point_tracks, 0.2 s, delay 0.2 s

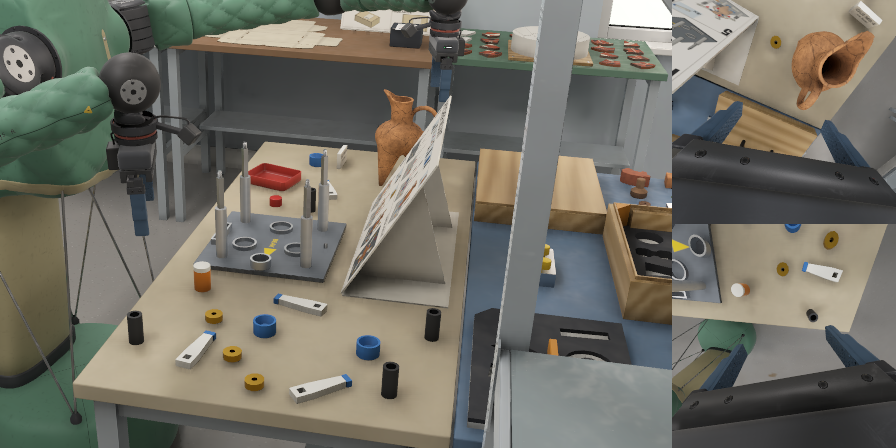R -302 -22 1330, -1 88 47, 13 47 -87, 110. L 231 -302 1884, -4 91 42, -4 -42 90, 110. Camera 752, 3 -91 -42
0: (135.4, 138.2, 1.274)
1: (146.4, 191.1, 1.387)
2: (140.4, 228.5, 1.273)
10: (443.3, 34.0, 1.834)
11: (434.1, 79.9, 1.943)
12: (443.1, 96.1, 1.826)

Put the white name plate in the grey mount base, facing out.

0: (144.2, 136.9, 1.290)
1: (151.8, 189.3, 1.403)
2: (151.2, 225.9, 1.290)
10: (443.3, 34.1, 1.834)
11: (434.1, 80.0, 1.943)
12: (443.2, 96.2, 1.826)
